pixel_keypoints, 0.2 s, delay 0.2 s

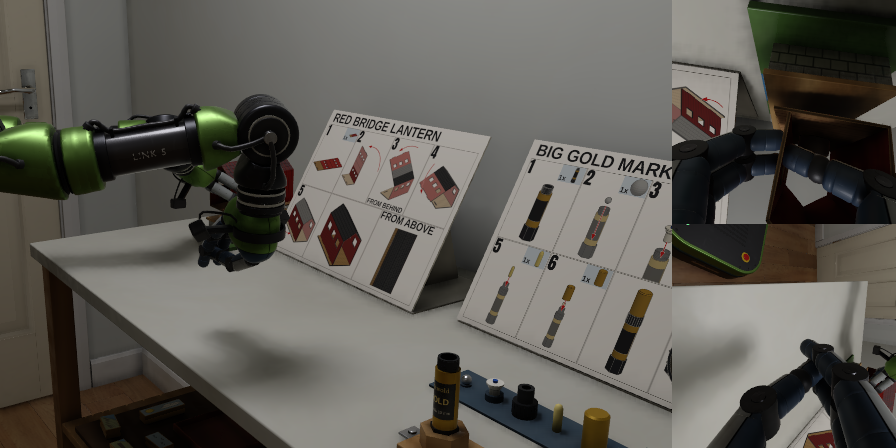R -157 62 1052, -45 52 72, -41 -84 35, 0, tips 0 26 138, 12 24 156, -12 22 156. L -191 -46 1523, 65 49 58, -59 -16 80, 0, tips 0 6 126, 12 -8 129, -12 -7 131. Base. Camera 1236, 2 -97 -26

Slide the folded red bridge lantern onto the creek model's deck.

R418499500t500508492i500495499m500494498 L356419504401467500405469499t500490494i500510494m500513490 B500500500
